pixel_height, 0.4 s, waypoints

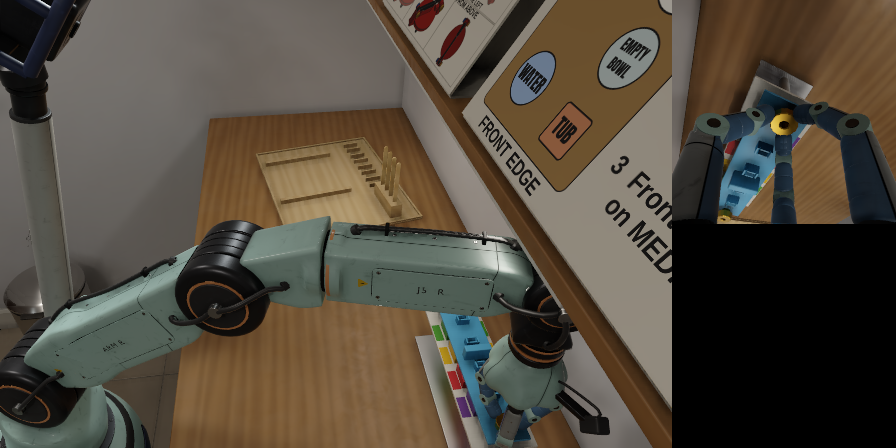R 224 622 378, 0 100 0, -100 0 -7, 22, tips 0 -19 146, 16 9 146, -17 9 146. Base. Camera 756, 0 62 79, 100 0 0

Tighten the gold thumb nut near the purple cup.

R506420133500484500503t500498500i502501501m498501500 B500500500
